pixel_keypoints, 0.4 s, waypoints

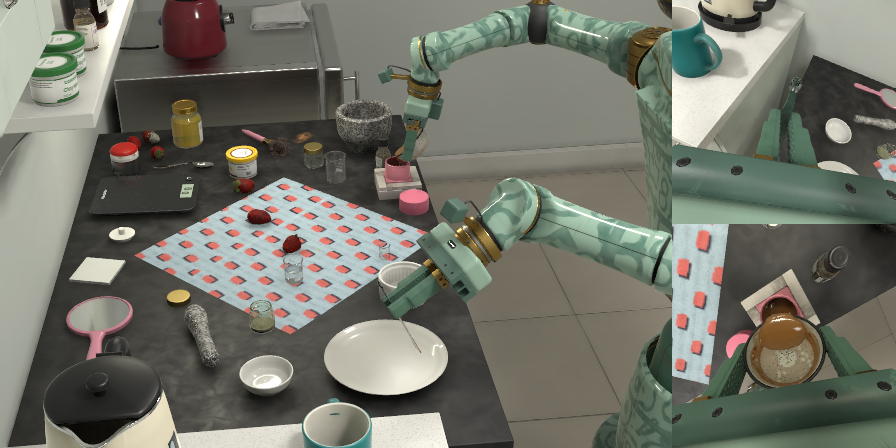R 157 -164 2120, -14 83 54, 23 -50 84, 81. L 80 107 1357, -80 60 1, -33 -45 83, 11. Base. Camera 1016, -3 -87 -49

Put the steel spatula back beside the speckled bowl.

R593308498571396501579368497 L630537500554611499562626501 B500500500
